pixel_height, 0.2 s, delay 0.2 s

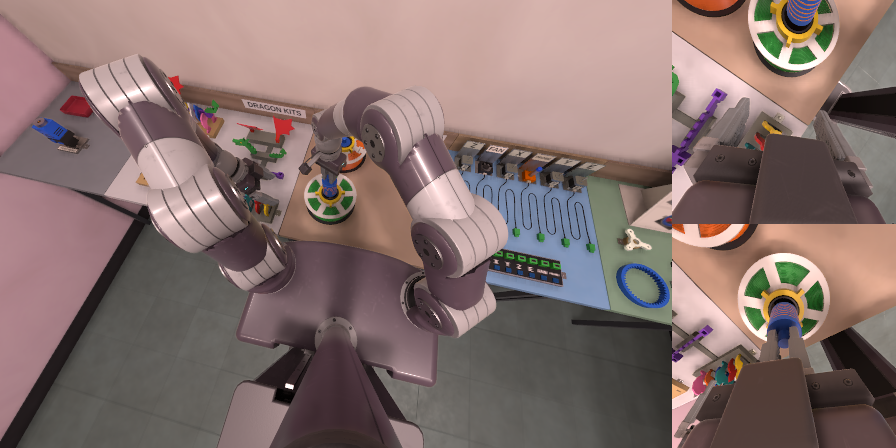R -21 636 413, -1 100 0, 82 1 -57, 17. L -214 656 379, 49 87 7, 21 -4 -98, 94. Base. Camera 823, 0 93 36, 100 0 0

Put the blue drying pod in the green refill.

R329177182500500500483 L271188167 B500500500
